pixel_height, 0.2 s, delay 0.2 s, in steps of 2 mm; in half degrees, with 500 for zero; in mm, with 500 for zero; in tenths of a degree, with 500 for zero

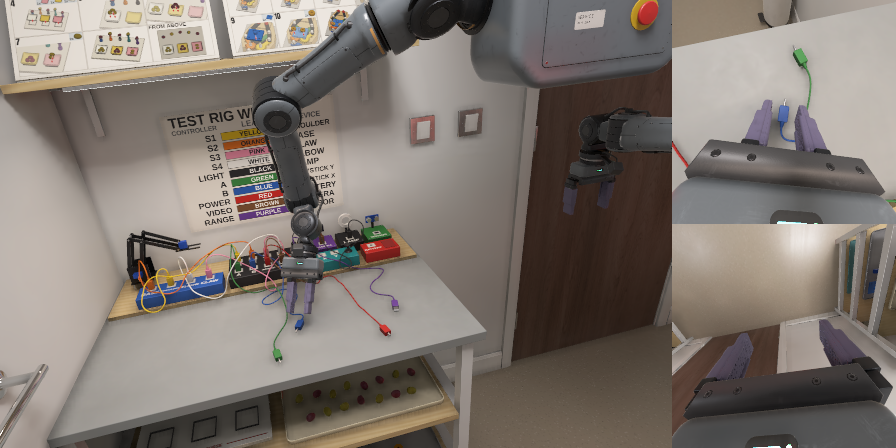R 633 471 1003, 0 100 0, -98 0 -19, 94. L -150 581 801, -15 79 -60, -97 0 25, 34. Base. Camera 1431, -4 41 91, 99 10 0

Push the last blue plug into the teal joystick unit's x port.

R585205480 L299317411500499500500 B500500500
